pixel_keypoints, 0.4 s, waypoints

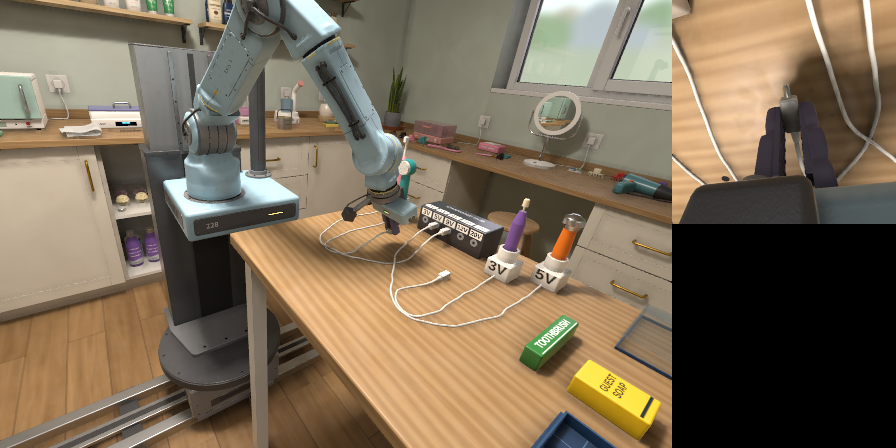R 129 6 763, 24 76 60, 56 40 -73, 11. Base. Camera 366, 8 -90 -42

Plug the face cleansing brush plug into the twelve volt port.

R596447459596509459603514469 B500500500
